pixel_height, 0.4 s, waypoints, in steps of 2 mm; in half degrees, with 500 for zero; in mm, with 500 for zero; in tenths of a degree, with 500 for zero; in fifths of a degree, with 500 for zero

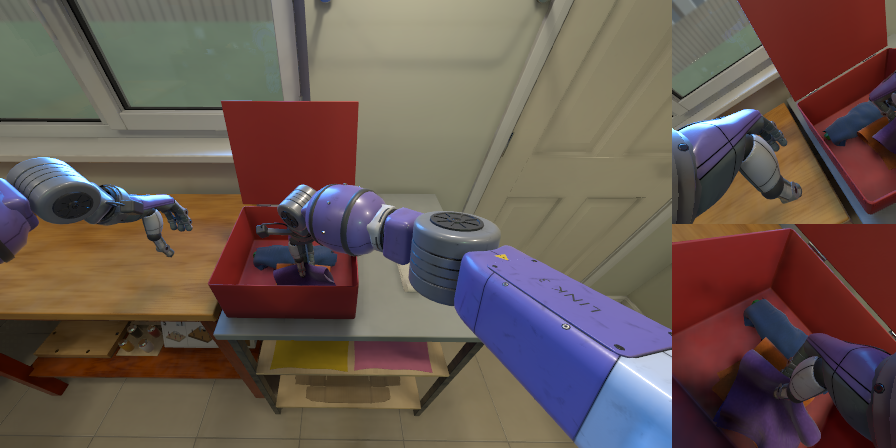R -88 530 411, 9 92 -37, -22 38 90, 0, tips 15 38 126, 21 53 126, 4 54 126, -12 45 121. L -341 387 387, 8 100 0, -1 0 -100, 60, tips 15 -10 124, 21 -85 126, 4 -84 125, -13 -85 121. Base. Head 0 42. Camera 1442, 0 67 74, 100 0 0

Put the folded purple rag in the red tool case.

R301267451504502501499t502524490i499485494m500492496r499499500 L176237528t500500500i500500500m500500500r500500500 B500500500
